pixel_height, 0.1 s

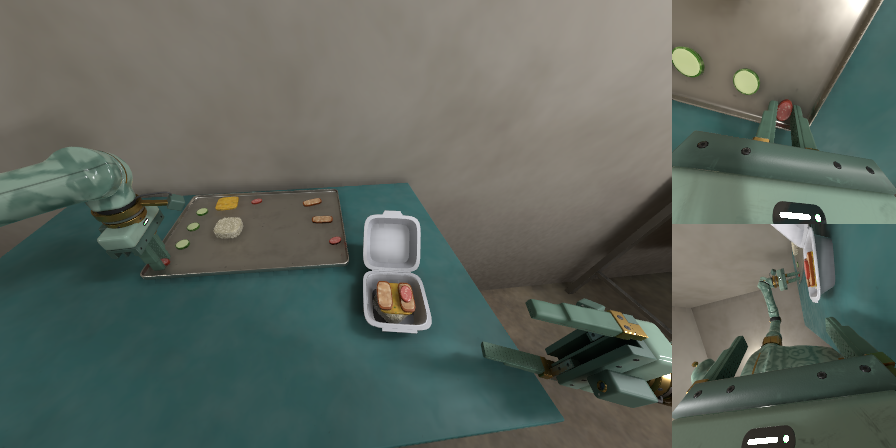R 229 298 123, -96 -1 27, -1 100 0, 110. L -385 383 316, -1 100 0, 18 0 -98, 19. Base. Head 17 41. Camera 399, 0 66 75, 100 0 0

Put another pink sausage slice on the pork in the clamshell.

R512333101 L159259017500500500499 B500500500 E499500
